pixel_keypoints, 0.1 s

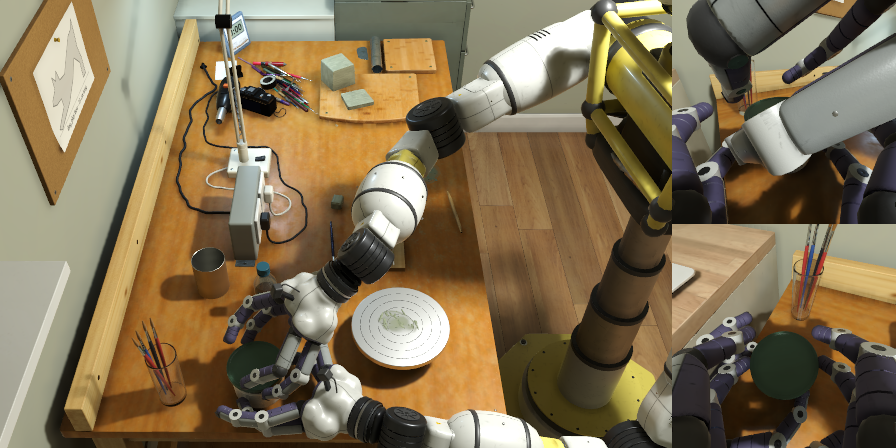R -178 285 1520, -70 66 26, -37 -66 66, 92, tips 29 -59 234, 29 59 234, -29 72 235, -29 -72 235. L -160 319 1554, -85 -26 46, 51 -62 60, 202, tips 29 134 223, 29 -126 224, -29 -63 235, -29 63 235. Camera 1387, -1 -70 -71

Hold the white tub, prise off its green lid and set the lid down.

R454634491422721490406655493t500500500i500501500m500438487r500561487 L471753502453668502394783502t500496501i500504501m500501500r500499500
